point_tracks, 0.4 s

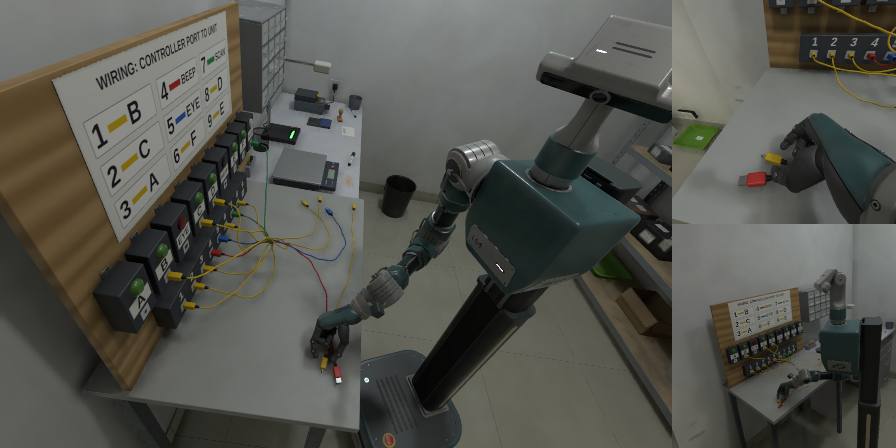R -28 326 793, -24 97 6, -97 -24 6, 16, tips 15 25 124, 15 68 125, 7 44 74, -10 40 66, -22 40 60. Base. Camera 1562, 15 -75 -65
0: (335.4, 308.3, 0.785)
1: (330.9, 356.3, 0.792)
2: (316.8, 352.4, 0.794)
3: (0.015, 0.025, 0.124)
4: (0.015, 0.068, 0.125)
5: (0.007, 0.044, 0.074)
6: (-0.010, 0.040, 0.066)
7: (-0.022, 0.040, 0.060)
base: (0.000, 0.000, 0.000)

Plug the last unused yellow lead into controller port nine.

0: (334.8, 311.3, 0.783)
1: (330.3, 359.4, 0.790)
2: (316.1, 355.5, 0.792)
4: (0.015, 0.069, 0.125)
5: (0.007, 0.043, 0.073)
7: (-0.021, 0.040, 0.060)
